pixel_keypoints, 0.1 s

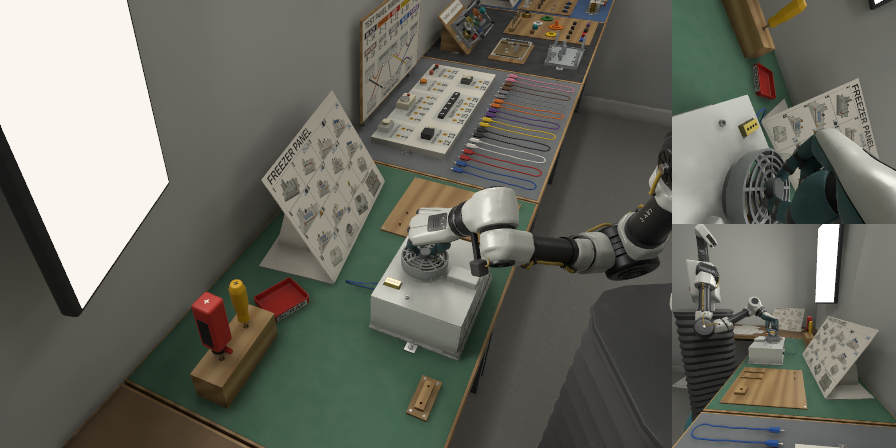R 183 55 1147, 7 39 92, -99 -10 11, 10, tips 14 28 124, 16 62 125, 7 44 63, -10 43 56, -22 42 52. Base. Camera 927, -3 -76 -64

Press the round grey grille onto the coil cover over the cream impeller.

R590509502591543502582540502t501508499i501493498m499500500r500500500l501499500 B500500500
